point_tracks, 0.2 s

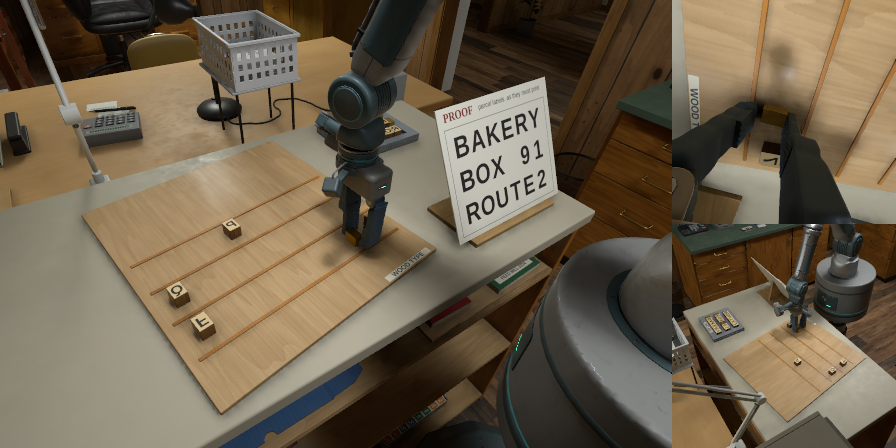R 30 7 735, -3 76 65, -63 -52 58, 35. Base. Camera 514, 3 -75 -66
0: (355.8, 171.0, 0.656)
1: (361.6, 234.9, 0.719)
2: (341.8, 218.9, 0.751)
base: (0.000, 0.000, 0.000)

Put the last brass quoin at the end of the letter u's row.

0: (355.8, 171.3, 0.656)
1: (358.7, 232.5, 0.724)
2: (344.6, 221.0, 0.746)
